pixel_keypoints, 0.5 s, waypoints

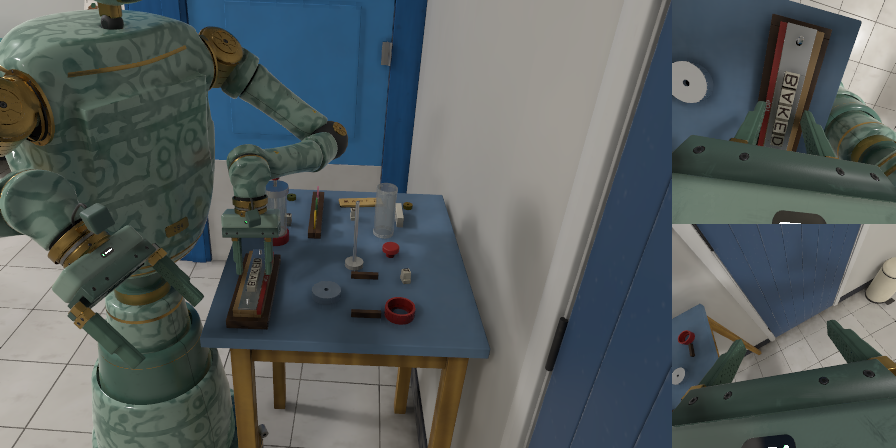R -208 121 668, 70 71 9, -36 46 -81, 110. L -168 90 1130, 1 95 31, -100 0 3, 48. Base. Camera 717, 3 -86 -51

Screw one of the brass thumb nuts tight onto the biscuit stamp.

R256544500 L415473472401550492434551494 B500500500
